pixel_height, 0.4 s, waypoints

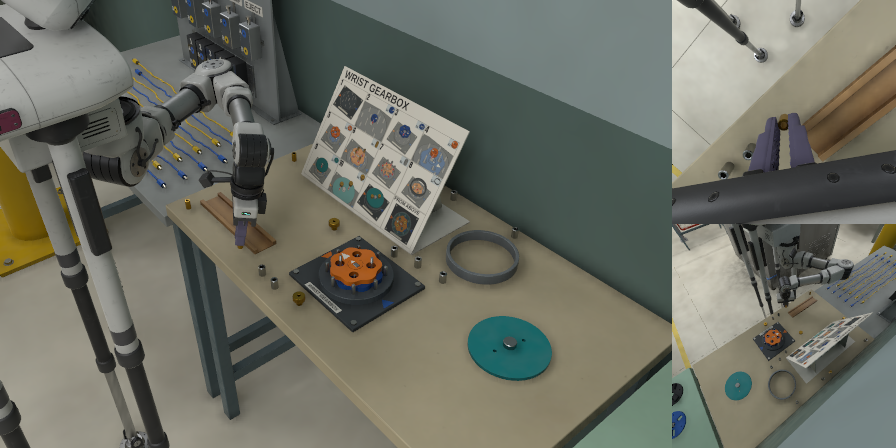R -226 937 1157, -20 98 -3, -14 0 99, 12. Base. Camera 998, -1 62 79, 100 2 0

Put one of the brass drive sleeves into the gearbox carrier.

R299233107500500500488 B500500500
